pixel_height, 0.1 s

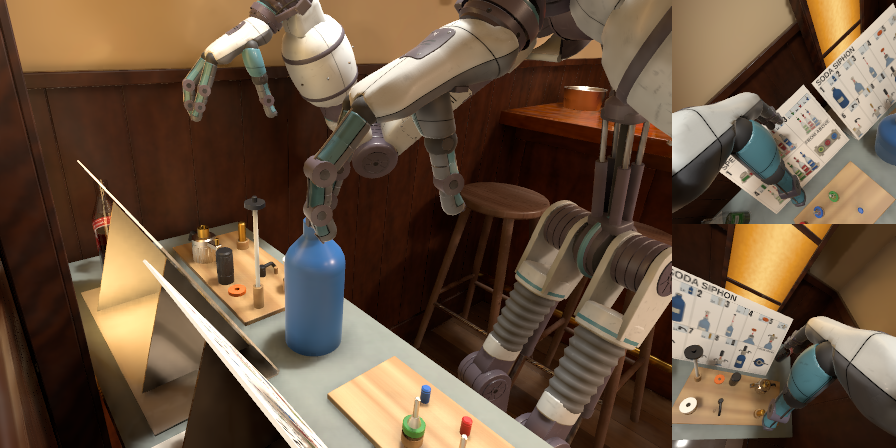R -191 154 873, 0 100 0, -93 0 -37, 119, tips 21 -14 152, 30 130 154, 6 130 155. L 58 155 397, 0 100 0, 93 0 37, 119, tips 21 13 152, 30 -130 154, 6 -130 154. Base. Camera 498, 1 40 91, 100 -3 0

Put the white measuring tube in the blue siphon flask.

R233109345500500500500 L390206343500500500500 B486533499
